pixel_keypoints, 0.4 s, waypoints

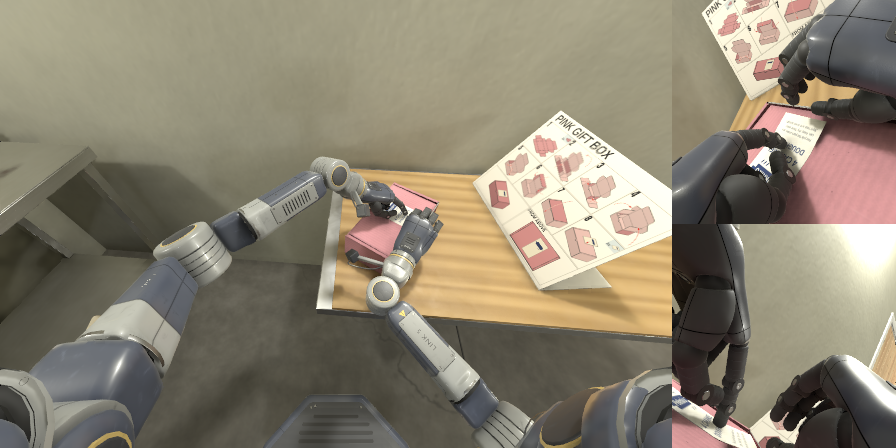R 215 -6 650, 50 -24 83, 26 -87 -41, 13, tips 13 33 124, 22 61 126, 4 61 126, -13 62 122, -28 64 110. L 127 -16 706, 15 61 78, -91 39 -13, 0, tips 33 -78 94, 33 -114 120, 5 -40 64, -10 -38 59, -22 -37 55. Base. Head 0 49. Camera 1365, 0 -66 -75

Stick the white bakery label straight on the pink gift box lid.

R589524417593520443605483416t502481500i500518500m500519500r500518500l500518500 L545444495541493495548489496i493513504m500500500r500500500l501500500 B500500500
